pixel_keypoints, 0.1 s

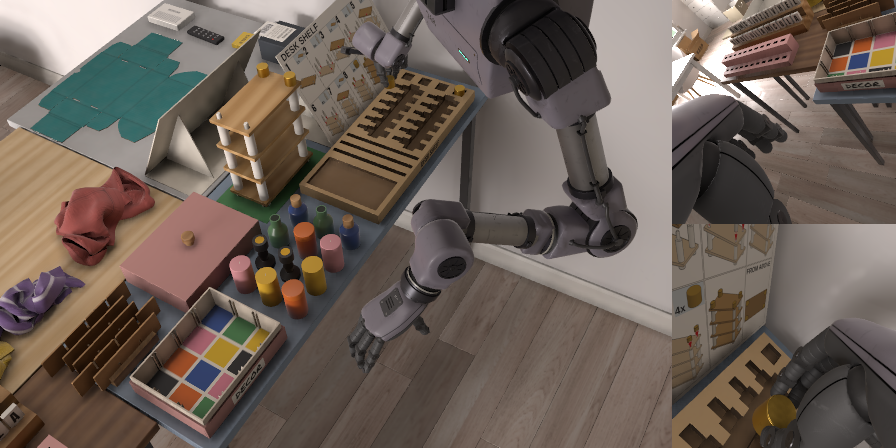R 145 -399 1999, 16 67 73, 40 -72 57, 23, tips 15 28 124, 22 66 125, 5 65 125, -12 43 56, -28 40 51. L 93 194 1232, 18 69 71, 96 -28 3, 96, tips 15 12 123, 26 -105 124, 5 -106 125, -16 -106 122, -40 -102 103. Base. Camera 1377, -9 -66 -75

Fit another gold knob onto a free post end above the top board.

R532236479537297482538287478t501515496i499492498m500493497r500499501l500500500 L544604500t500500500 B500500500
